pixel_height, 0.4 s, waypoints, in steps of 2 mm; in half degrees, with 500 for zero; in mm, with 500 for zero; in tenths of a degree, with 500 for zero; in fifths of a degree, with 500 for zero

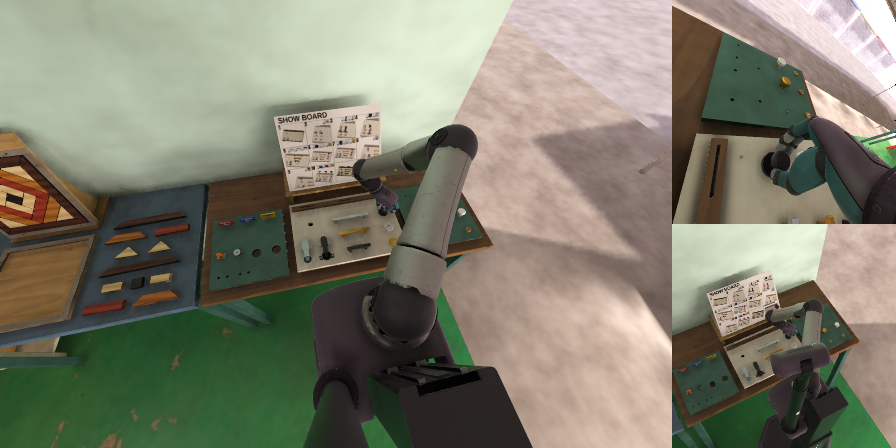R 209 820 551, 0 100 1, 94 0 -33, 25, tips 14 25 125, 24 64 125, 6 66 125, -10 43 56, -22 42 51. Base. Head -12 60. Camera 1751, 0 87 50, 100 0 0

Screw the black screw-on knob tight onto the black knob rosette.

R384207465499617501485t503514497i500495499m500497499r500500500l501499500 B500500500
